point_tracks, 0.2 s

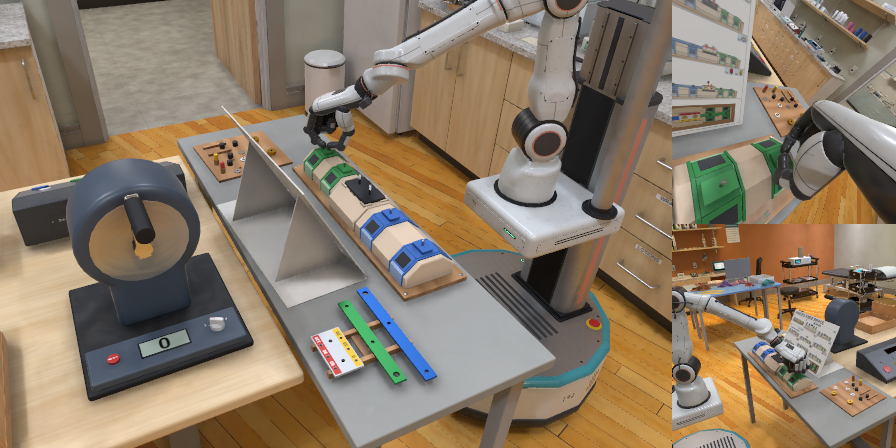R -27 -203 1548, -11 80 59, -91 -32 25, 0, tips 24 54 154, 26 75 157, 10 64 89, -14 61 79, -31 59 73. Base. Camera 825, 2 -81 -59
0: (329.7, 106.9, 1.476)
1: (328.3, 148.8, 1.545)
2: (321.6, 146.7, 1.550)
3: (0.024, 0.054, 0.154)
4: (0.026, 0.075, 0.157)
5: (0.010, 0.064, 0.089)
6: (-0.014, 0.061, 0.079)
7: (-0.031, 0.059, 0.073)
base: (0.000, 0.000, 0.000)

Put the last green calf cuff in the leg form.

0: (329.8, 107.4, 1.478)
1: (328.4, 149.3, 1.546)
2: (321.7, 147.1, 1.551)
3: (0.024, 0.051, 0.154)
4: (0.026, 0.078, 0.157)
6: (-0.014, 0.062, 0.079)
7: (-0.030, 0.059, 0.073)
